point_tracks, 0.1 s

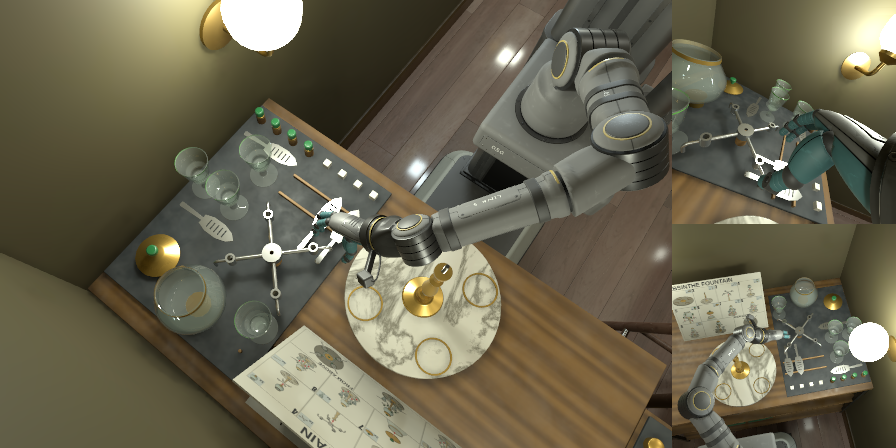R -7 38 897, -26 45 85, -66 -73 18, 60, tips 12 3 104, 20 76 105, 5 76 105. Base. Camera 1044, 0 -34 -94
0: (350.1, 213.4, 0.795)
1: (345.6, 259.3, 0.890)
2: (317.2, 227.7, 0.904)
3: (0.012, 0.003, 0.104)
4: (0.020, 0.076, 0.105)
5: (0.005, 0.076, 0.105)
base: (0.000, 0.000, 0.000)

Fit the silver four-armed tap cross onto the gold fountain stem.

0: (313.4, 208.8, 0.841)
1: (316.3, 254.3, 0.935)
2: (286.3, 227.5, 0.948)
